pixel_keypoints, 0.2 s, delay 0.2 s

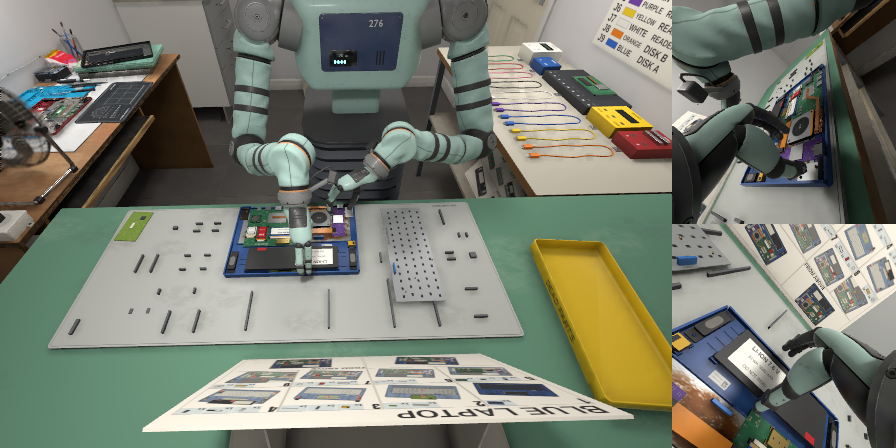R -64 61 678, 1 64 77, 5 77 -64, 76, tips 13 -5 105, 18 84 106, 3 84 105. L 11 -40 771, -25 77 59, 82 -16 55, 44, tips 13 -11 104, 18 -68 105, 3 -68 105. Base. Camera 581, -1 -68 -73

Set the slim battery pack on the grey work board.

R442480504447525483455559507t500515499i500484499m500488500 L516423460513485466491492465t500499500i500500500m500500500 B500500500
